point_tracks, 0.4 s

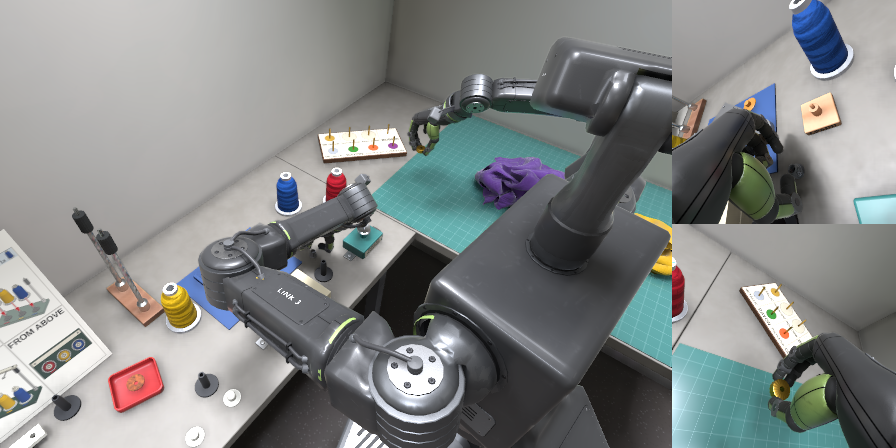R 224 -198 1078, -1 70 72, -60 -58 55, 17, tips 15 31 124, 24 63 125, 6 64 125, -10 43 56, -22 42 51. L -56 56 982, -2 70 72, 93 27 -23, 15, tips 17 -26 106, 17 -68 108, 6 -44 74, -10 -40 66, -21 -39 59. Base. Camera 782, 2 -69 -73
0: (429.0, 105.7, 0.992)
1: (425.9, 150.4, 1.068)
2: (415.9, 143.6, 1.088)
3: (0.015, 0.031, 0.124)
4: (0.024, 0.063, 0.125)
5: (0.006, 0.064, 0.125)
6: (-0.010, 0.043, 0.056)
7: (-0.022, 0.042, 0.051)
10: (310.5, 210.2, 0.896)
11: (318.3, 248.6, 0.978)
12: (304.6, 244.3, 0.986)
13: (0.017, -0.026, 0.106)
14: (0.017, -0.068, 0.108)
15: (0.006, -0.044, 0.074)
16: (-0.010, -0.040, 0.066)
17: (-0.021, -0.039, 0.059)
base: (0.000, 0.000, 0.000)

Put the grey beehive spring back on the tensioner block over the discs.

0: (428.8, 105.6, 0.991)
1: (423.8, 149.0, 1.072)
2: (417.7, 145.0, 1.084)
3: (0.017, 0.045, 0.120)
4: (0.023, 0.055, 0.123)
5: (0.006, 0.059, 0.123)
6: (-0.010, 0.043, 0.055)
7: (-0.021, 0.041, 0.052)
10: (309.7, 217.2, 0.907)
11: (317.5, 254.7, 0.989)
12: (304.0, 250.4, 0.998)
14: (0.017, -0.068, 0.107)
